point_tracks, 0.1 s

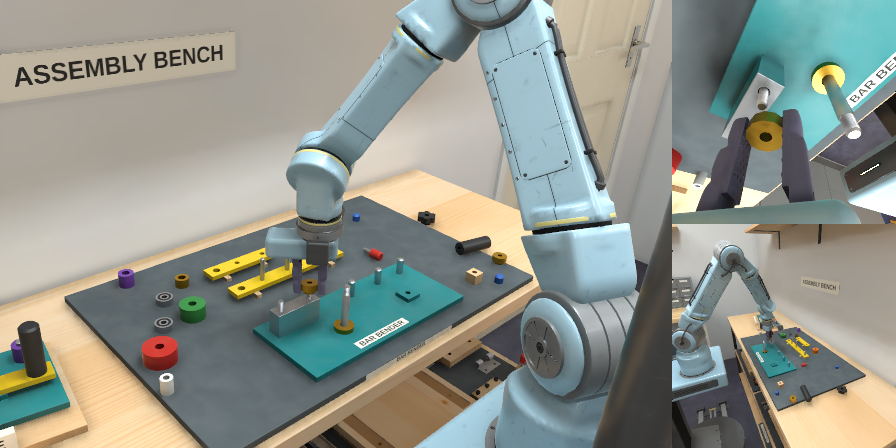R -28 93 990, -4 90 44, 100 5 -2, 25. Base. Camera 622, 5 -89 -44
0: (319.3, 213.1, 0.937)
1: (302.4, 283.2, 0.990)
2: (331.6, 284.8, 0.990)
base: (0.000, 0.000, 0.000)

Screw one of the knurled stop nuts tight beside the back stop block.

0: (318.7, 211.1, 0.931)
1: (304.4, 280.7, 0.987)
2: (327.5, 282.1, 0.987)
